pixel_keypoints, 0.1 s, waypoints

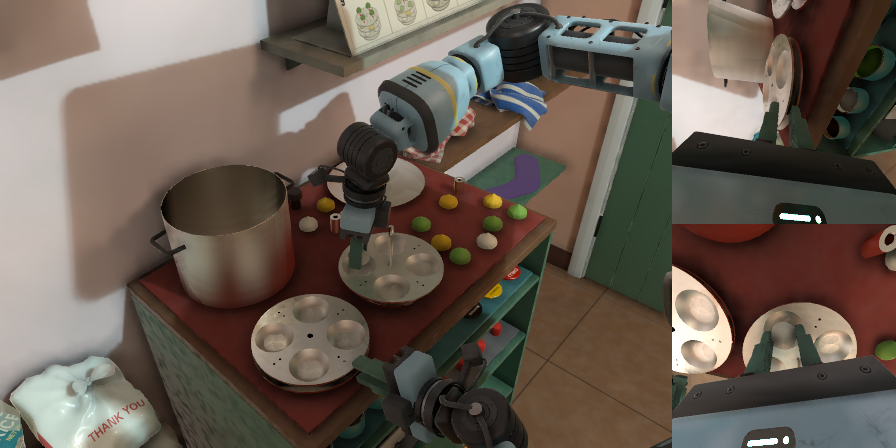R 39 53 974, -4 79 62, 25 -59 77, 32. L 41 209 797, -65 -12 75, 27 88 38, 16. Base. Camera 699, -4 -80 -60

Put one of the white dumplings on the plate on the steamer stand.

R525467506518563507525538503 L594764501531731500525702499 B499499500
